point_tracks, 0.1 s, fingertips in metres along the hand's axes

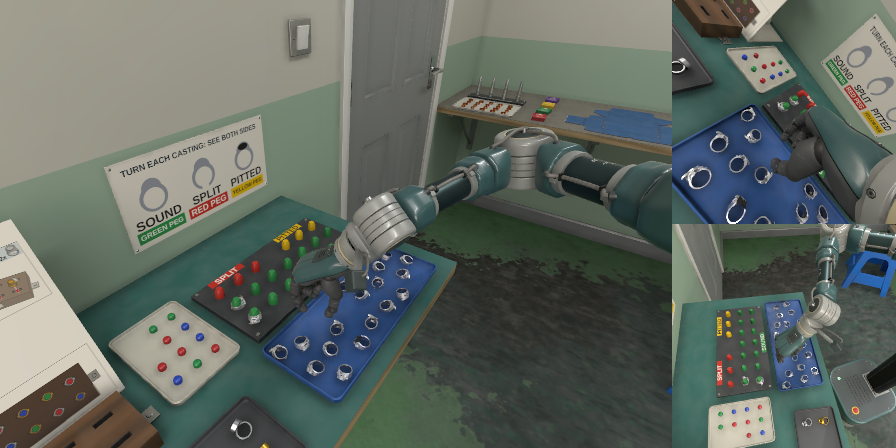R -36 151 664, -1 82 58, -97 -16 21, 18, tips 15 23 125, 15 70 126, 7 44 74, -10 40 66, -21 39 59. Base. Camera 550, 1 -84 -55
0: (313.0, 256.3, 0.595)
1: (325.1, 309.8, 0.660)
2: (304.6, 305.4, 0.668)
3 thumb: (0.015, 0.023, 0.125)
4 index: (0.015, 0.070, 0.126)
5 middle: (0.007, 0.044, 0.074)
6 ring: (-0.010, 0.040, 0.066)
7 little: (-0.021, 0.039, 0.059)
base: (0.000, 0.000, 0.000)

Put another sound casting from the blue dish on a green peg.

0: (335.0, 261.4, 0.598)
1: (345.1, 317.0, 0.658)
2: (325.0, 311.0, 0.670)
3 thumb: (0.015, 0.024, 0.125)
7 little: (-0.021, 0.039, 0.060)
